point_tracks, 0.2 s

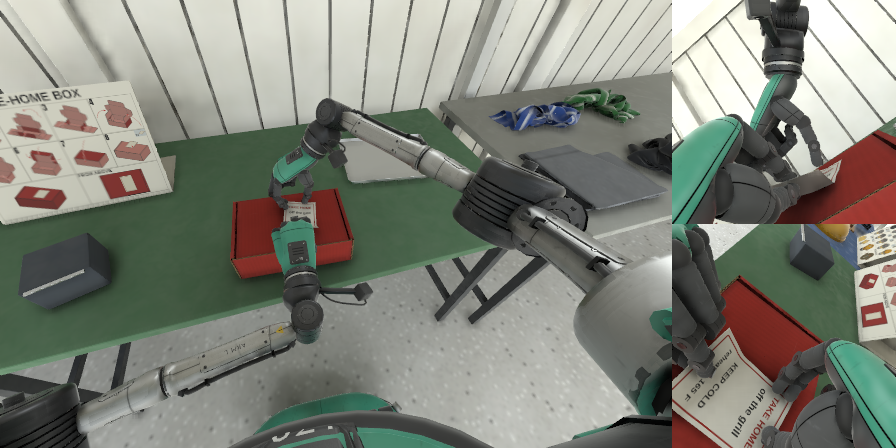R -100 -55 631, -1 65 76, -98 17 -15, 31, tips 15 24 124, 23 70 125, 7 70 125, -10 40 66, -21 39 60. L -76 7 575, -18 -24 96, 11 96 26, 0, tips 16 -42 124, 18 -52 125, 6 -45 63, -10 -43 56, -22 -42 51. Base. Head -11 46. Camera 560, 2 -64 -77
0: (286.9, 158.6, 0.539)
1: (304.1, 198.5, 0.635)
2: (282.9, 201.7, 0.627)
3: (0.015, 0.024, 0.124)
4: (0.023, 0.070, 0.125)
5: (0.007, 0.070, 0.125)
6: (-0.010, 0.040, 0.066)
7: (-0.021, 0.039, 0.060)
10: (303.6, 243.1, 0.460)
11: (301.0, 230.5, 0.577)
12: (299.6, 221.8, 0.572)
13: (0.016, -0.042, 0.124)
14: (0.018, -0.052, 0.125)
15: (0.006, -0.045, 0.063)
16: (-0.010, -0.043, 0.056)
17: (-0.022, -0.042, 0.051)
base: (0.000, 0.000, 0.000)
head: (-0.199, 0.800)

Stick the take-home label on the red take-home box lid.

0: (287.3, 163.5, 0.549)
1: (304.1, 202.0, 0.644)
2: (283.1, 205.2, 0.637)
4: (0.024, 0.070, 0.126)
7: (-0.021, 0.039, 0.059)
10: (303.7, 242.9, 0.460)
11: (301.1, 230.7, 0.577)
12: (299.7, 221.8, 0.572)
13: (0.021, -0.053, 0.120)
14: (0.019, -0.039, 0.120)
16: (-0.010, -0.043, 0.055)
17: (-0.021, -0.041, 0.052)
